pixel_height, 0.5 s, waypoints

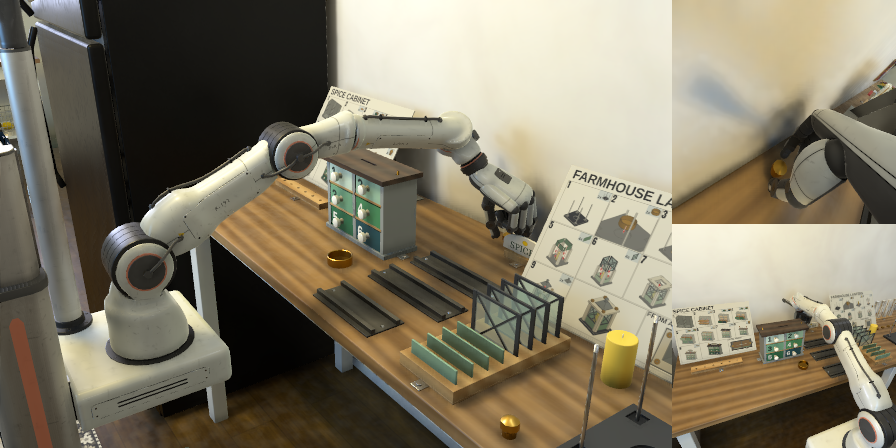R 403 662 1484, 8 98 16, 88 0 -47, 24, tips 21 35 177, 22 98 178, 9 62 105, -14 57 94, -30 55 85. Base. Camera 694, -1 39 92, 100 2 0

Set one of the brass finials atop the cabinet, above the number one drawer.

R508232032500500500486t500512499i500490500m500500500r500499499l500500500 B500500500
